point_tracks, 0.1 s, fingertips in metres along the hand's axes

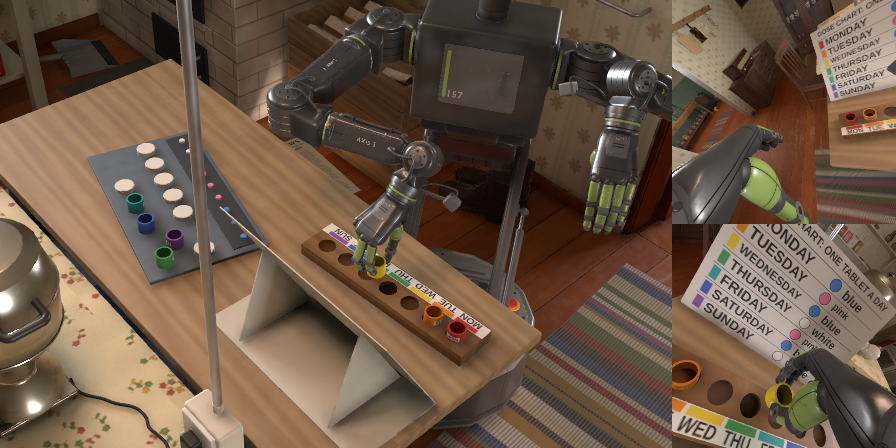R 81 75 1672, -4 74 67, -77 40 -49, 27, tips 16 25 124, 24 66 125, 6 69 125, -11 43 56, -22 42 51. L 454 -36 1531, -4 74 67, 26 -64 72, 96, tips 15 12 123, 21 -106 124, 4 -106 125, -13 -107 122, -28 -104 102. Base. Camera 1262, 4 -74 -67
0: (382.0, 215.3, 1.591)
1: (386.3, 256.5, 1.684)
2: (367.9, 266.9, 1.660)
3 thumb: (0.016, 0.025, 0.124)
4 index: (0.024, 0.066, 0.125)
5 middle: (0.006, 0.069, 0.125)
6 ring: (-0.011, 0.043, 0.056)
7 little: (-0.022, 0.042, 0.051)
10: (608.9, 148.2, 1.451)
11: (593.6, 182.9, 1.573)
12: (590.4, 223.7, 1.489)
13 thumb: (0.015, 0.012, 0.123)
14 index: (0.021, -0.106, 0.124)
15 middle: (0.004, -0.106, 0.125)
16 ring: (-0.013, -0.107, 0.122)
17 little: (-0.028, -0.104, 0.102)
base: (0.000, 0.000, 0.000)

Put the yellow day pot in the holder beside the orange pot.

0: (404.3, 225.7, 1.574)
1: (404.6, 268.5, 1.662)
2: (392.3, 276.0, 1.646)
3 thumb: (0.017, 0.041, 0.120)
4 index: (0.023, 0.058, 0.123)
5 middle: (0.006, 0.062, 0.123)
6 ring: (-0.011, 0.042, 0.056)
7 little: (-0.021, 0.042, 0.051)
10: (609.1, 148.0, 1.451)
11: (593.7, 182.7, 1.573)
12: (590.5, 223.5, 1.489)
